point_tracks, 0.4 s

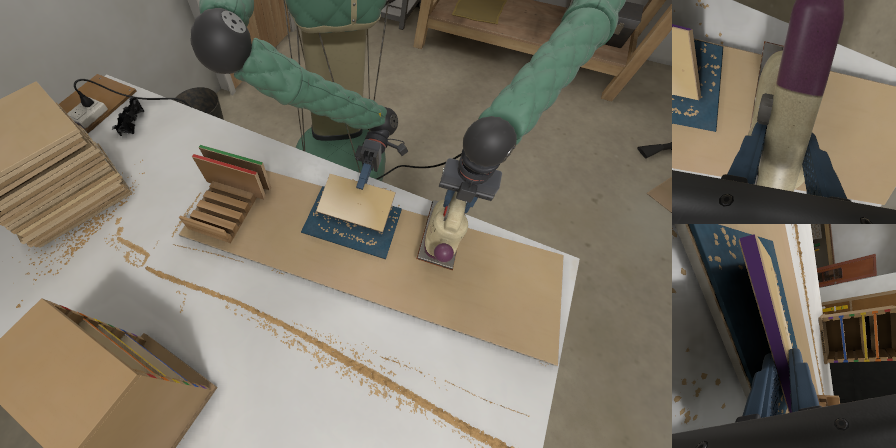R 72 -109 989, -33 93 -16, -14 -22 -97, 11. L 282 -46 798, 3 49 87, 94 29 -20, 34. Base. Camera 1669, -3 -49 -87
0: (373.0, 147.9, 1.009)
1: (360.4, 186.9, 1.004)
2: (359.6, 183.3, 0.974)
10: (472.3, 171.3, 0.694)
11: (467.7, 206.6, 0.793)
12: (444.3, 200.0, 0.804)
base: (0.000, 0.000, 0.000)

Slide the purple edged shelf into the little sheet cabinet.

0: (372.8, 146.3, 1.003)
1: (360.0, 184.8, 0.993)
2: (359.5, 182.4, 0.974)
10: (473.2, 169.7, 0.690)
11: (466.3, 204.8, 0.790)
12: (447.0, 199.4, 0.799)
